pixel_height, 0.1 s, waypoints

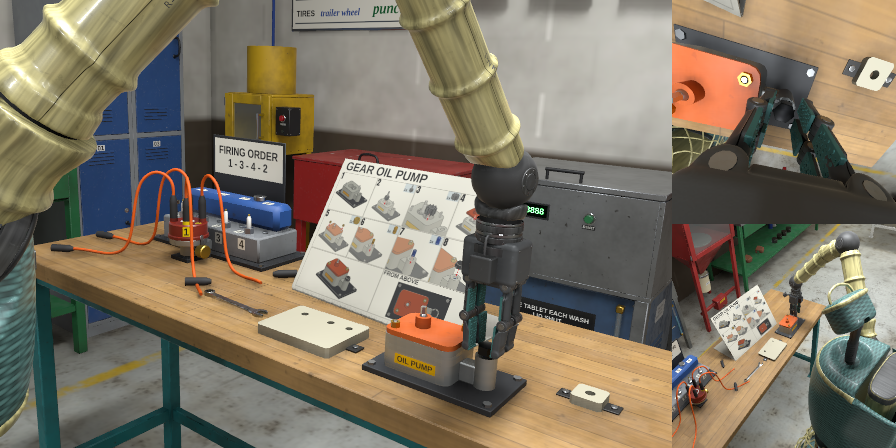R 230 360 854, 0 100 1, 77 1 -64, 31. Camera 447, 1 23 97, 100 -3 0

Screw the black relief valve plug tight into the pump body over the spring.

R488332092500491500500
